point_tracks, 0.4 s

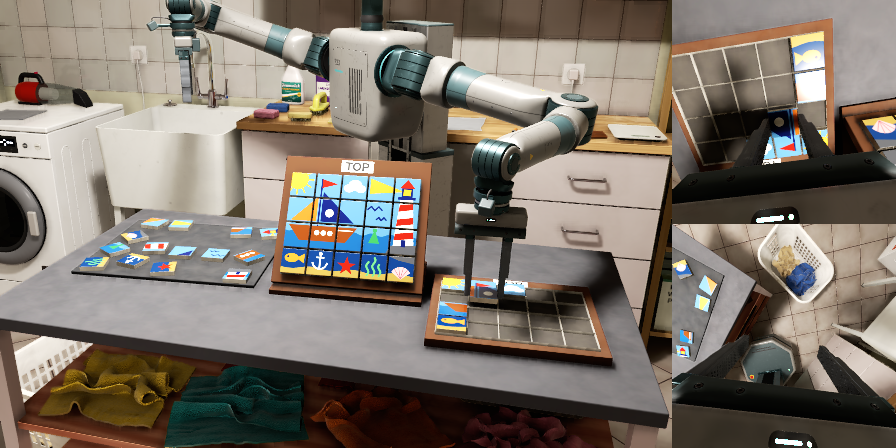R -434 -380 1925, 0 94 35, -17 -34 92, 128. L 288 127 1277, -1 94 35, -98 -7 19, 51. Base. Camera 610, 0 -94 -35
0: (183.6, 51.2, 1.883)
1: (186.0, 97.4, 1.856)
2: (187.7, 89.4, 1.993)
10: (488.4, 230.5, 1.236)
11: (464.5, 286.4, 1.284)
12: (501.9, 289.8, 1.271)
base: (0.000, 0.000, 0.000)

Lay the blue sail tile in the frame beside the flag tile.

0: (183.6, 51.1, 1.883)
1: (186.0, 97.3, 1.856)
2: (187.7, 89.4, 1.993)
10: (487.9, 237.0, 1.240)
11: (465.7, 292.6, 1.288)
12: (499.7, 295.8, 1.276)
